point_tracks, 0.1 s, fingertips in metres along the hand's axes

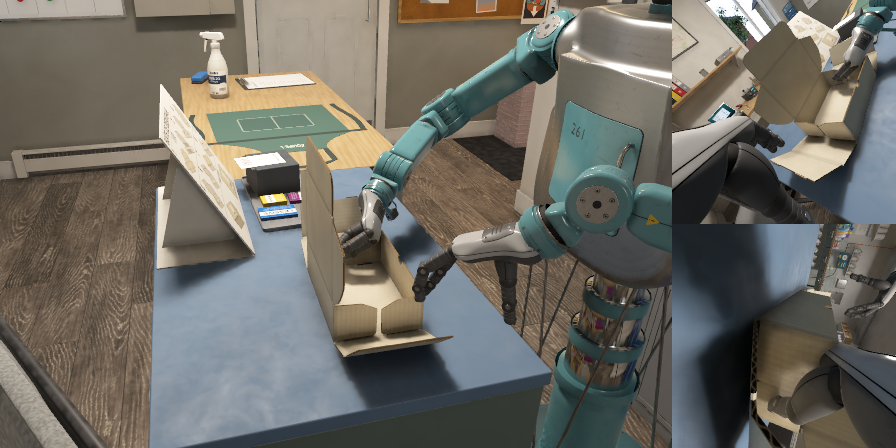R -5 57 1098, -81 59 2, 27 40 -88, 0, tips 16 39 124, 21 52 125, 4 51 126. L 173 104 759, -13 86 50, 93 27 -23, 96, tips 15 12 123, 21 -104 125, 4 -106 125. Base. Camera 1430, 0 -89 -45
0: (383.3, 216.1, 1.096)
1: (331.3, 250.4, 1.107)
2: (334.0, 255.0, 1.089)
3 thumb: (0.016, 0.039, 0.124)
4 index: (0.021, 0.052, 0.125)
5 middle: (0.004, 0.051, 0.126)
10: (488.6, 223.9, 0.700)
11: (509.1, 314.9, 0.746)
12: (423.0, 288.4, 0.773)
13 thumb: (0.015, 0.012, 0.123)
14 index: (0.021, -0.104, 0.125)
15 middle: (0.004, -0.106, 0.125)
base: (0.000, 0.000, 0.000)

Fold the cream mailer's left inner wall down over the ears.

0: (383.9, 220.4, 1.102)
1: (331.4, 253.4, 1.112)
2: (334.1, 258.1, 1.094)
3 thumb: (0.021, 0.057, 0.117)
4 index: (0.020, 0.044, 0.122)
5 middle: (0.004, 0.041, 0.121)
10: (498.1, 268.2, 0.674)
11: (516.1, 362.4, 0.717)
12: (430.0, 325.0, 0.756)
13 thumb: (0.015, 0.011, 0.124)
14 index: (0.021, -0.106, 0.125)
